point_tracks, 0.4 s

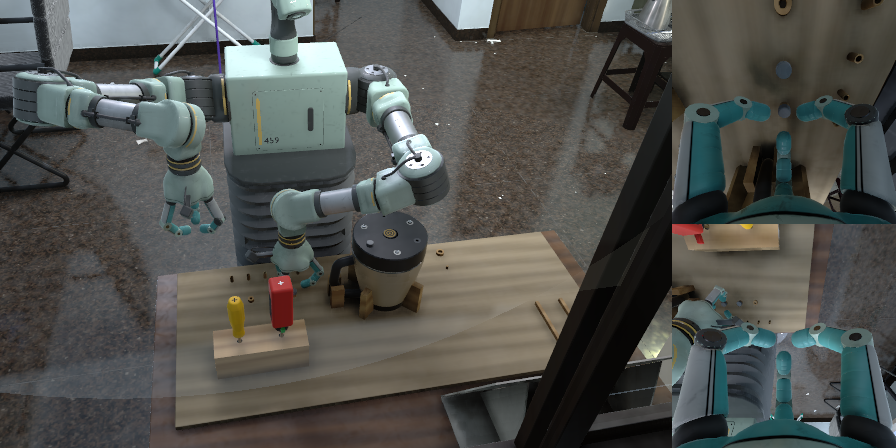R -277 10 1163, -2 76 65, -94 -24 25, 21, tips 0 -19 132, 16 9 132, -16 9 132. L -100 149 1374, -3 76 65, -65 -51 57, 33, tips 0 24 133, 22 -13 132, -22 -13 132. Base. Camera 1046, 3 -76 -65
0: (186.4, 179.1, 1.085)
1: (204.0, 230.8, 1.158)
2: (185.9, 225.7, 1.168)
3: (0.000, -0.019, 0.132)
4: (0.016, 0.009, 0.132)
5: (-0.016, 0.009, 0.132)
10: (291.1, 249.2, 1.296)
11: (285.3, 280.3, 1.389)
12: (299.1, 293.4, 1.358)
13: (0.000, 0.024, 0.133)
14: (0.022, -0.013, 0.132)
15: (-0.022, -0.013, 0.132)
base: (0.000, 0.000, 0.000)

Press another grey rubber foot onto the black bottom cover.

0: (186.4, 179.1, 1.085)
1: (204.0, 230.8, 1.158)
2: (185.9, 225.8, 1.168)
10: (291.3, 254.4, 1.307)
11: (287.0, 286.4, 1.397)
12: (297.6, 296.5, 1.373)
13: (0.000, 0.020, 0.133)
14: (0.015, -0.008, 0.132)
15: (-0.015, -0.009, 0.132)
